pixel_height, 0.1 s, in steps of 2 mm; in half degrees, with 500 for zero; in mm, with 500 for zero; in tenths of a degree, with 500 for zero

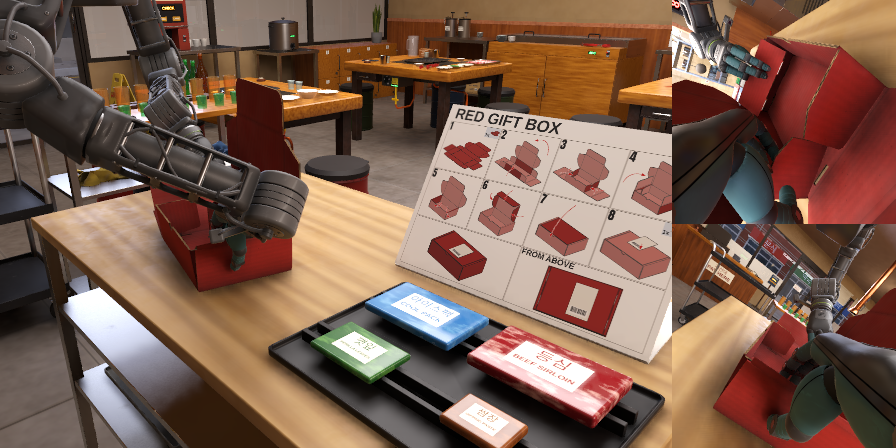R -177 390 853, -18 92 36, -46 -40 79, 41, tips 15 25 124, 24 82 126, 6 81 125, -10 41 58. L -226 391 1097, 46 87 19, -39 0 92, 17, tips 17 -24 107, 17 -69 107, 6 -42 77, -10 -40 66. Base. Camera 1262, 0 37 93, 100 1 0

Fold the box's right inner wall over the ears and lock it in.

R227257431499499503484t500507499i500497500m500496500r500500505 L217194447497495500502t499501500i499499500m499497505r500500500
